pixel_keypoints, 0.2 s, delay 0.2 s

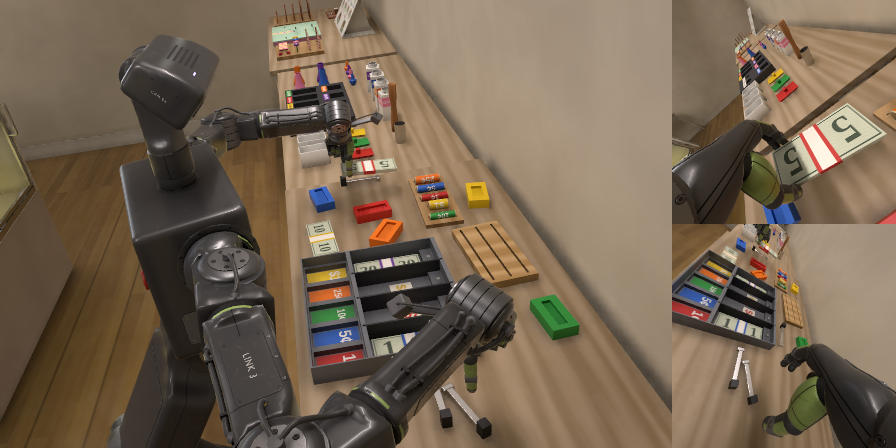R 210 206 877, 13 84 53, 29 -54 79, 77, tips 15 1 124, 24 92 126, 6 93 125, -10 41 66, -22 39 59. L 36 -164 1660, 13 84 52, 7 52 -85, 59, tips 15 -11 125, 23 -85 125, 6 -85 125, -10 -42 56, -22 -41 51. Base. Camera 847, -12 -84 -53

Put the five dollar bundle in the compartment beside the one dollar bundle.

R637610500634735502640669498t500500500i500500500m500500500r500500500l500500499 L507357494513422498512407491t504450483i498528495m500526493r500501500l500500500 B500500500
